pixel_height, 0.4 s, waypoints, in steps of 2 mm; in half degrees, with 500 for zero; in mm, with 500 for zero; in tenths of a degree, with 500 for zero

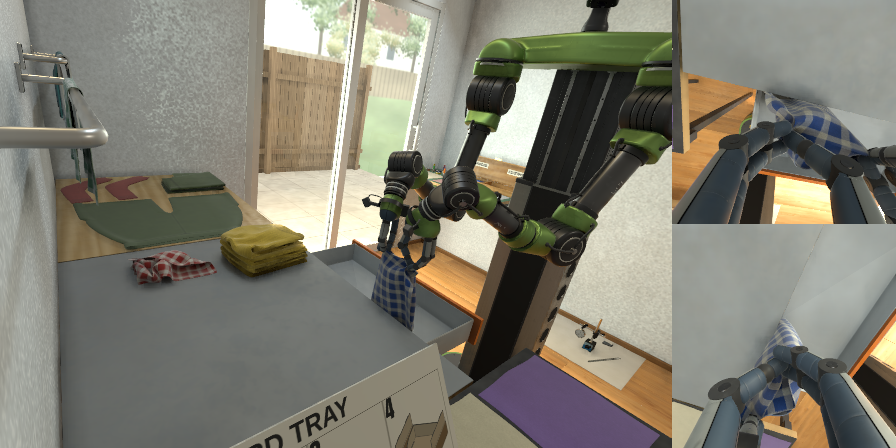R 183 394 886, 0 100 0, 40 0 92, 0, tips 0 -4 142, 12 -3 143, -12 3 146. L 247 395 798, 0 100 1, -70 0 71, 0, tips 0 8 143, 12 -1 145, -12 -1 145. Base. Camera 1382, 4 36 93, 99 -12 0

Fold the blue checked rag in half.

R383246494500500500501t500524484i500484490m500477486 L412264493500500500500t500473483i500521487m500522486 B558489496
